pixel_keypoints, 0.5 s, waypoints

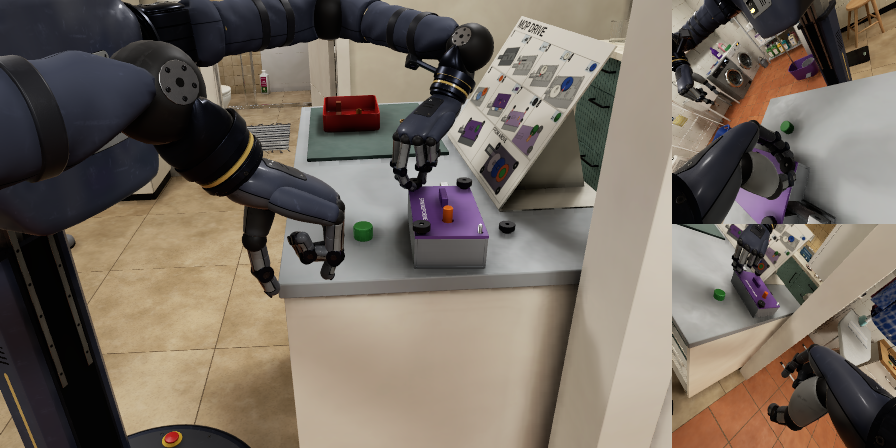R -35 50 528, 4 89 45, 90 -23 36, 27, tips 15 17 124, 15 75 125, 6 43 74, -10 41 66, -21 39 59. L 129 -73 882, 5 89 45, 76 -32 56, 15, tips 15 -31 124, 24 -60 125, 6 -62 125, -10 -43 56, -22 -42 51. Base. Camera 1286, -4 -89 -45

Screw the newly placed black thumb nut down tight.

R455401500440584498488564502t501500500i500500500m500500500l501499499 L579322499585426501569435497t500502500i500498500m500498500r500500500l501501501 B500500500
